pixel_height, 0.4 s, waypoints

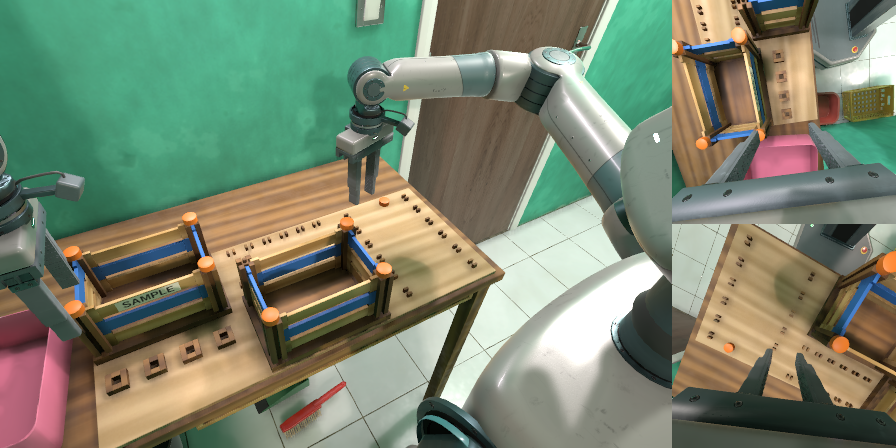R 65 548 695, 0 100 -1, -69 0 -72, 43. L -388 475 337, 0 100 0, 46 0 -89, 90. Camera 713, 1 68 73, 100 -1 0

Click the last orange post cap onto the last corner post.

R382189068500534500500 L067303238
